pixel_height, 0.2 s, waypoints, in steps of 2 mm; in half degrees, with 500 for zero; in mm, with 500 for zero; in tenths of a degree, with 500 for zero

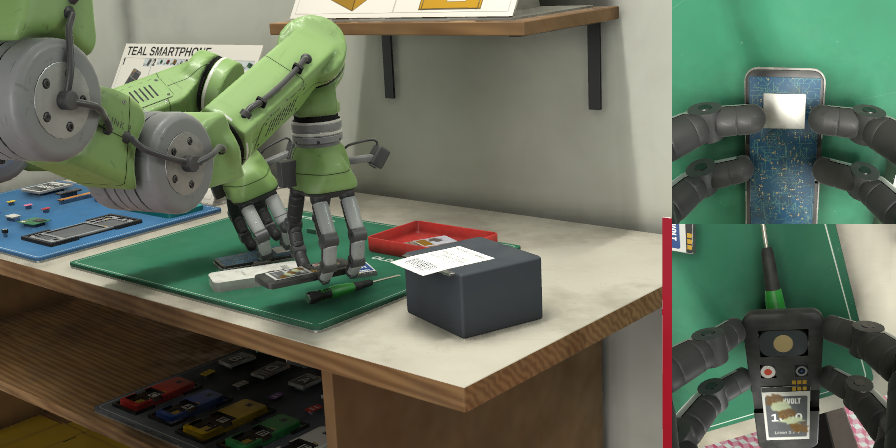R -37 372 1309, 0 100 0, 43 0 -90, 44, tips 18 -30 146, 18 30 146, -18 30 146, -18 -29 146. L -120 406 1517, 22 96 14, 37 5 -93, 22, tips 18 20 128, 18 -18 127, -18 -26 130, -18 26 130. Base. Camera 1245, -2 24 97, 100 7 0

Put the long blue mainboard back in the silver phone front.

R326263437500500500485t500513497i500482496m500480495r500521493 L269251419499500500501t500500500i500500500m500509497r500491497 B500500500
